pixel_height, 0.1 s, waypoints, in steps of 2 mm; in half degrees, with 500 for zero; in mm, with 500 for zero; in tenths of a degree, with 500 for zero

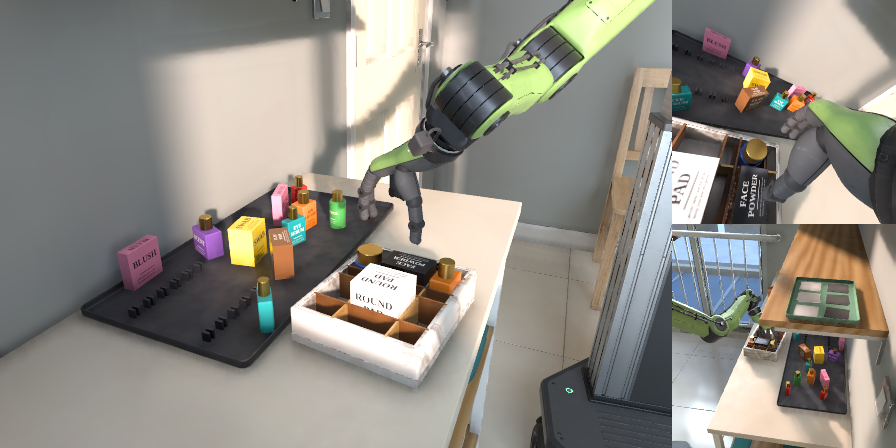R 76 295 655, -2 100 5, -62 -5 79, 82, tips 15 -2 124, 24 95 125, 6 95 125, -10 40 66. Base. Camera 1189, -1 41 91, 100 1 0

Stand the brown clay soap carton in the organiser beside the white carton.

R390221447500499500499t500500500i500500500m500500500r500501499 B554498453
